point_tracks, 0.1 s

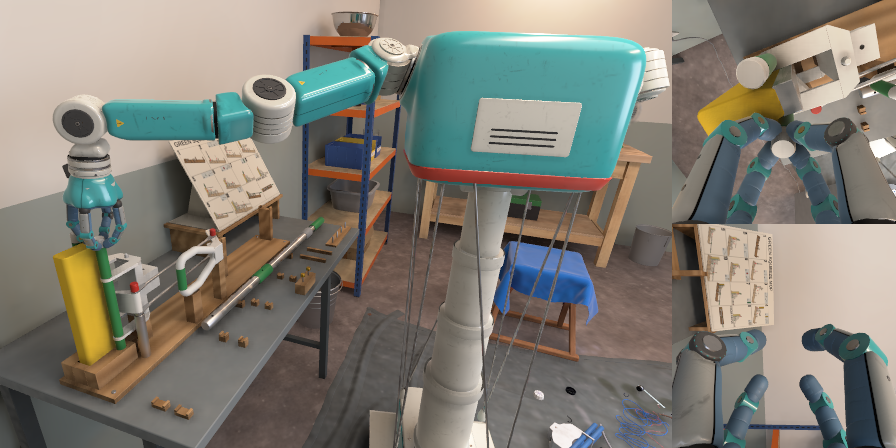R 282 -301 1182, -99 -6 11, 10 -91 39, 42, tips 0 -28 123, 28 0 123, 0 28 123, -28 0 123. L -419 31 686, -13 91 40, -10 -41 91, 9, tips 0 12 121, 12 0 122, 0 -11 121, -11 0 121. Base. Camera 584, 4 -93 -37
0: (467.7, 126.0, 1.169)
1: (427.3, 132.9, 1.170)
2: (427.4, 116.4, 1.194)
3: (0.000, -0.028, 0.123)
4: (0.028, 0.000, 0.123)
5: (0.000, 0.028, 0.123)
6: (-0.028, 0.000, 0.123)
10: (90.5, 175.9, 0.639)
11: (102.3, 236.9, 0.699)
12: (94.8, 244.4, 0.673)
13: (0.000, 0.012, 0.121)
14: (0.012, 0.000, 0.122)
15: (0.000, -0.011, 0.121)
16: (-0.011, 0.000, 0.121)
base: (0.000, 0.000, 0.000)

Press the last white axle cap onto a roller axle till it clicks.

0: (466.7, 125.8, 1.168)
1: (426.2, 132.9, 1.169)
2: (426.3, 116.3, 1.193)
3: (0.000, -0.027, 0.123)
4: (0.027, 0.000, 0.123)
5: (0.000, 0.027, 0.123)
10: (92.0, 187.1, 0.643)
11: (103.6, 247.9, 0.701)
12: (98.8, 253.3, 0.683)
13: (0.000, -0.018, 0.097)
14: (-0.028, 0.000, 0.082)
15: (0.000, 0.028, 0.081)
16: (0.029, 0.000, 0.082)
